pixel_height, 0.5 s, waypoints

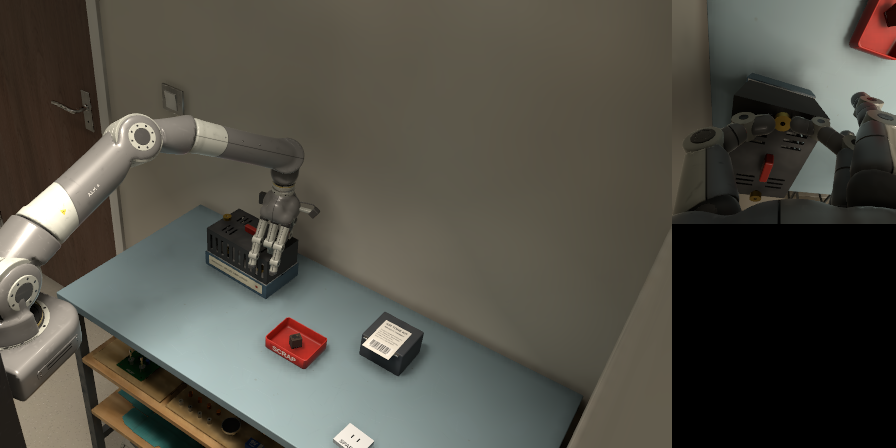R -50 1132 1458, -2 100 -4, -37 -5 -93, 17, tips 0 -23 157, 30 96 176, 0 18 160, -30 97 176. Base. Camera 1272, 5 58 81, 100 -9 0

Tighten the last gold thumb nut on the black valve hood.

R278246140500558500486t500504499i500500499m500495497r500498500 B500500499
